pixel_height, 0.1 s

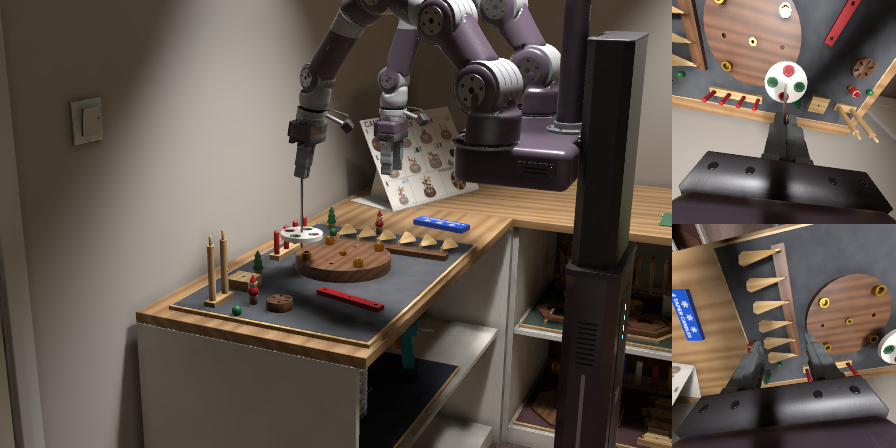R 143 496 2213, 0 100 -1, -43 -1 -90, 56. L -78 463 2016, -17 98 7, -42 -1 -91, 5. Base. Camera 728, 0 28 96, 100 0 0

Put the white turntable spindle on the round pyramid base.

R391167232 L323166270500500499495 B500500500
